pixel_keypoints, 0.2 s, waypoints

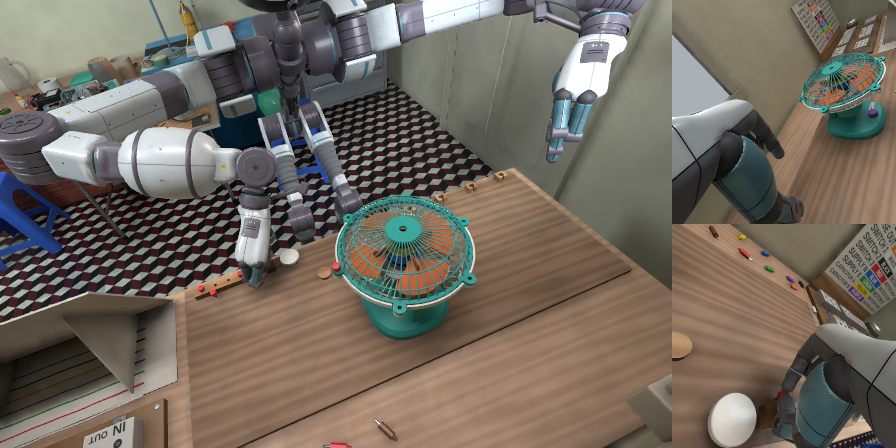R -172 117 780, -5 68 74, -18 72 -67, 0, tips 24 43 132, 27 70 135, 9 53 88. L 392 -147 600, 6 78 63, 43 -58 69, 38, tips 22 -18 153, 22 -98 155, 9 -54 92. Base. Camera 1454, -13 -67 -73

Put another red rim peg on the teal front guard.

R417518487t501508497i501492497m500500497 L741272501715368497715387504t501499500i501500500m500500500 B500500500
